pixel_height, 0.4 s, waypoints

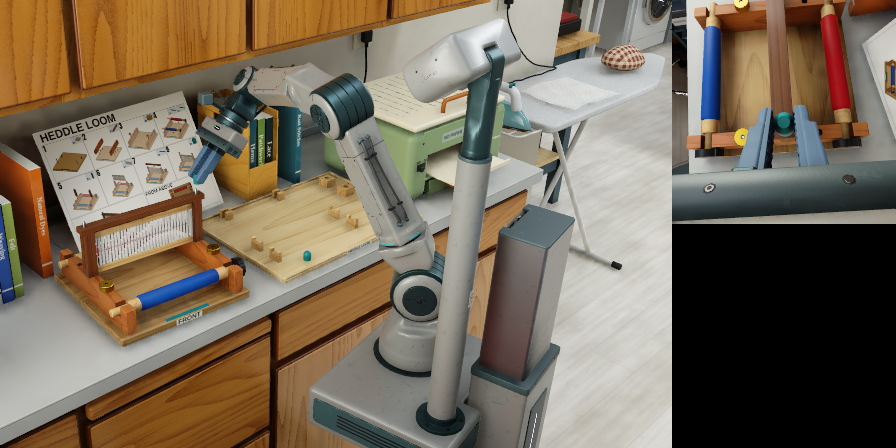R -258 789 1664, -50 76 -42, -65 0 76, 17. Base. Camera 1017, 2 47 88, 100 -5 0

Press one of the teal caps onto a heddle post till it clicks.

R195182210500500500483 B500500500
